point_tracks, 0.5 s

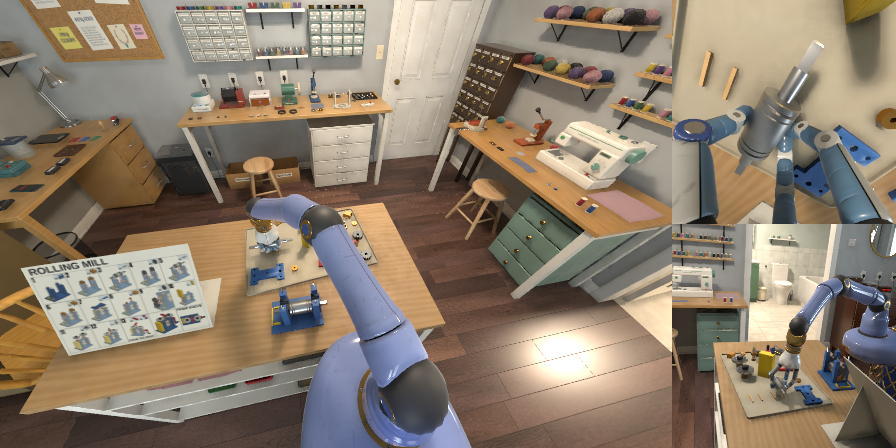R -267 98 933, -5 59 81, 29 78 -55, 24, tips 0 -46 146, 4 5 146, -6 5 146. Base. Camera 784, 0 -70 -72
0: (264.9, 230.3, 0.836)
1: (270.2, 242.0, 0.945)
2: (271.5, 250.9, 0.921)
3: (0.000, -0.046, 0.146)
4: (0.004, 0.005, 0.146)
5: (-0.006, 0.005, 0.146)
base: (0.000, 0.000, 0.000)

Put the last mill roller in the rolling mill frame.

0: (263.1, 225.0, 0.815)
1: (268.5, 236.9, 0.926)
2: (270.2, 247.5, 0.897)
3: (0.000, -0.021, 0.139)
4: (-0.023, -0.013, 0.122)
5: (0.022, -0.013, 0.122)
